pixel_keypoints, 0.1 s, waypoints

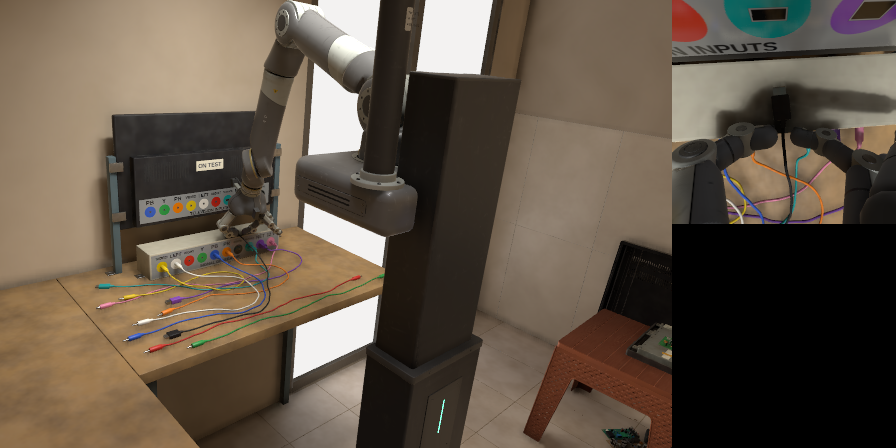R -303 31 1622, -30 73 62, 81 -15 57, 13, tips 0 -19 158, 30 124 157, 0 17 160, -30 123 158. Base. Camera 675, 8 -94 -33

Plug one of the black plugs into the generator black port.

R411471500398515499410512502t500496500i500500500m500504500r500502498 B500500500
